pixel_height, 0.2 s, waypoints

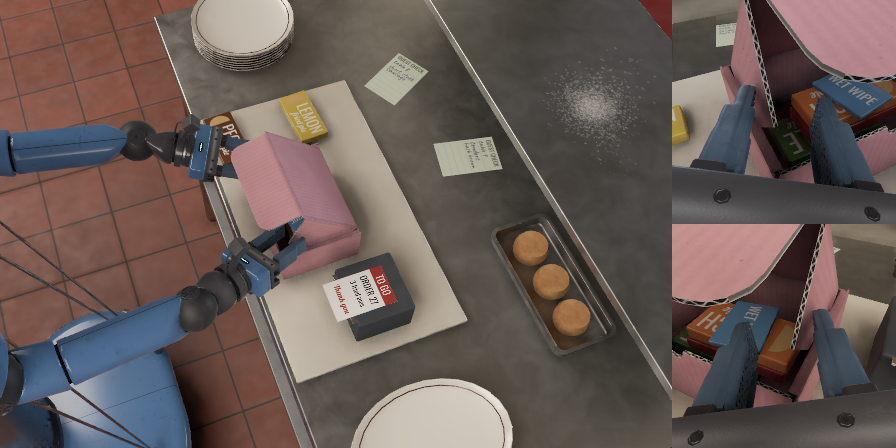R -37 1205 665, 67 21 71, 74 -21 -63, 42. L -104 1205 831, 98 21 -4, -9 22 -97, 42. Base. Camera 1327, 3 86 50, 100 -4 0

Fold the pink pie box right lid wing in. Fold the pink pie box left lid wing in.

R276245132499500500490 L245158133500500501537 B500500500
